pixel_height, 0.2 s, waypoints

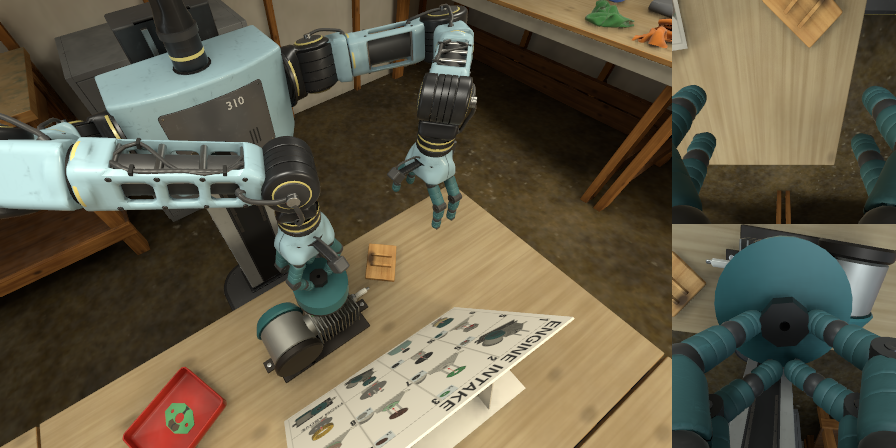R -75 492 282, 0 100 0, -74 0 -67, 25, tips 19 -20 131, 19 21 131, -19 8 127, -19 -9 127. L 137 508 441, 0 100 0, -54 0 84, 100, tips 19 58 131, 19 -58 131, -19 -58 131, -19 58 131. Base. Camera 723, -5 79 61, 100 7 0

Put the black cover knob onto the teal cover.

R311268232500503500485t500506498i500488496m500502501r500498501 L422198215500500500499t500501500i500499500m500500500r500501500 B500500500
